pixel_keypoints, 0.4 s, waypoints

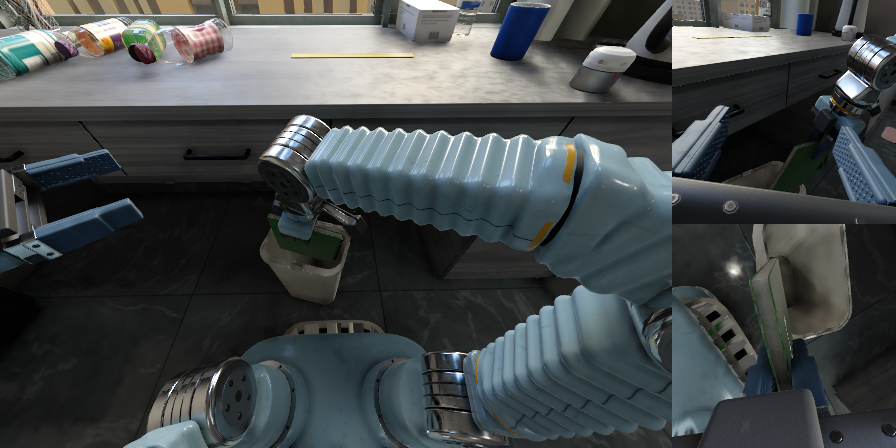R -63 14 454, -11 38 92, 26 -88 39, 17. L -271 -47 273, 76 -45 47, 64 65 -40, 94. Camera 925, 0 -64 -77

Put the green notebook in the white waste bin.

R469463658468507629471495613 L134511501290486501267404501
